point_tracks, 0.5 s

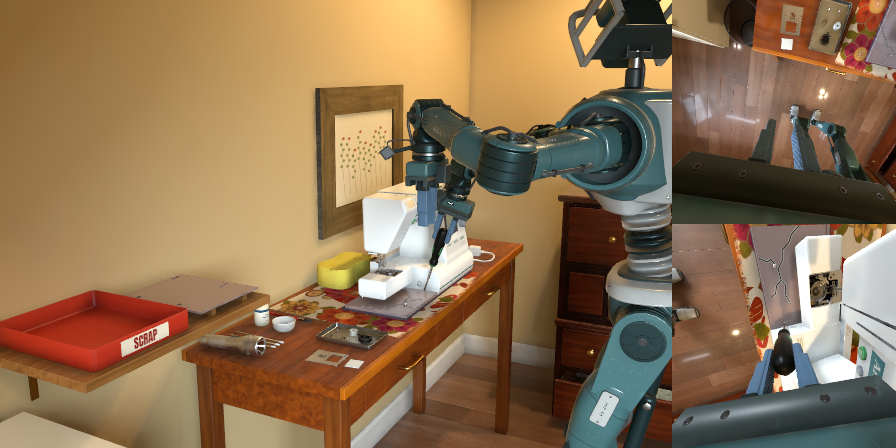R 292 35 1885, -23 90 38, -87 -36 34, 25. L 184 -10 1386, 1 98 21, 51 -19 84, 23. Base. Camera 1382, -2 -98 -21
0: (453.7, 195.8, 1.840)
1: (448.4, 238.6, 1.878)
2: (433.3, 232.5, 1.893)
10: (426.8, 158.8, 1.360)
11: (430.1, 216.0, 1.404)
12: (421.5, 219.9, 1.367)
base: (0.000, 0.000, 0.000)

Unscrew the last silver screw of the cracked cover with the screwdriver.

0: (453.3, 197.4, 1.841)
1: (443.8, 238.4, 1.883)
2: (437.0, 235.7, 1.890)
10: (427.0, 158.8, 1.360)
11: (430.3, 216.0, 1.404)
12: (421.7, 219.9, 1.367)
